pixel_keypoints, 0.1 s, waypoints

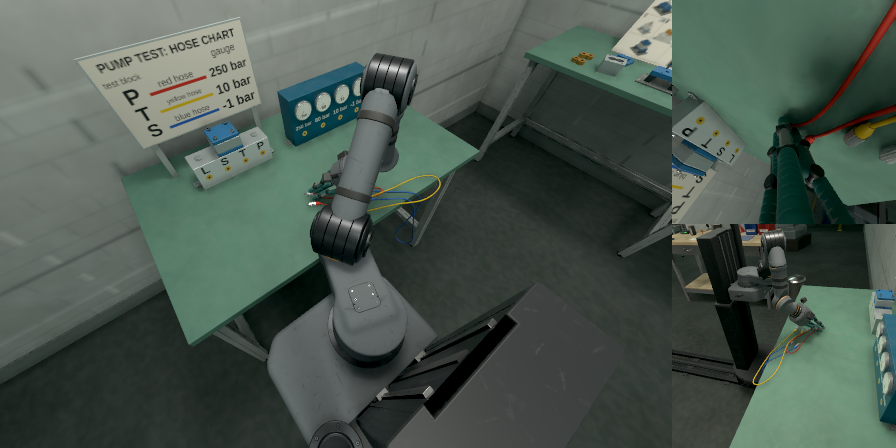R -73 -109 916, -66 26 70, 70 54 46, 15. Base. Camera 1518, 0 -56 -83

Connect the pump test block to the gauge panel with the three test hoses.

R500427482476444488480449480 B500500500
